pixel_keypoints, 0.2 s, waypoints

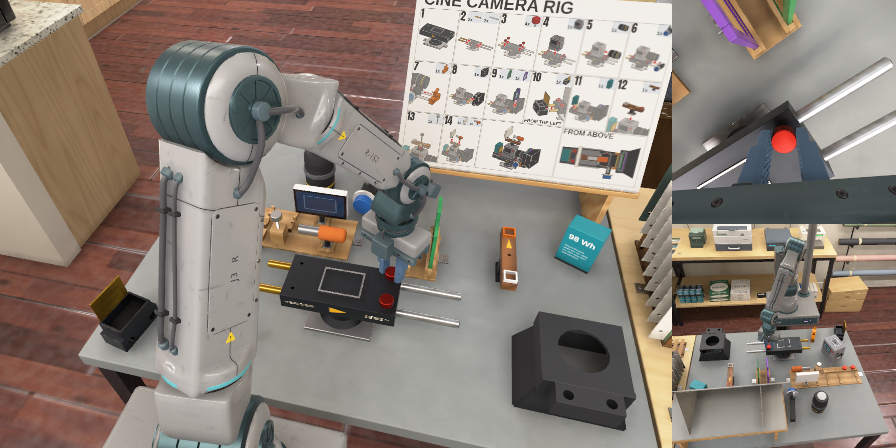R 101 84 875, 3 70 71, 75 46 -48, 24. Base. Camera 795, -2 -71 -71

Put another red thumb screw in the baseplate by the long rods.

R559500501552563497556575505 B500500499
